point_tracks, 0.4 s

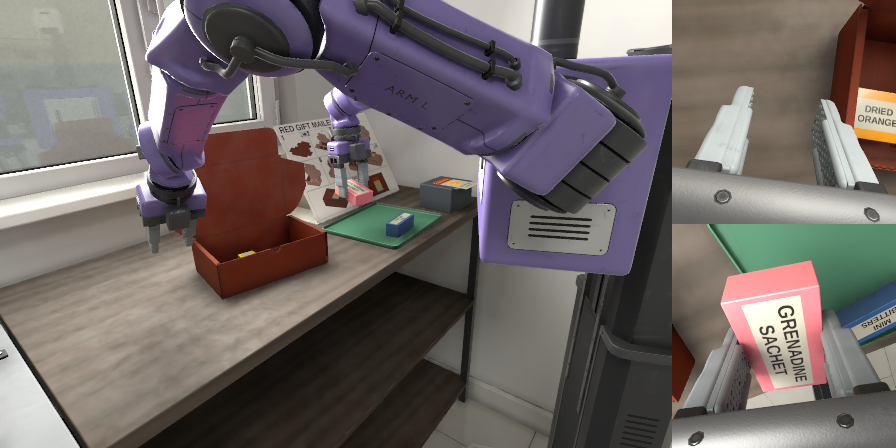R 44 -85 975, 12 95 29, 83 -26 49, 51. L -290 28 691, -30 66 69, 82 -18 54, 45. Base. Camera 382, -4 -94 -35
0: (347.2, 139.9, 0.940)
1: (340.8, 192.0, 0.958)
2: (364.1, 185.8, 0.993)
10: (171.1, 189.5, 0.609)
11: (188.8, 235.1, 0.709)
12: (149.7, 242.6, 0.673)
base: (0.000, 0.000, 0.000)

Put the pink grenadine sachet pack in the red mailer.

0: (323.9, 140.6, 0.863)
1: (308.6, 193.8, 0.899)
2: (337.7, 195.5, 0.886)
10: (171.0, 189.7, 0.608)
11: (188.7, 235.2, 0.708)
12: (149.6, 242.7, 0.673)
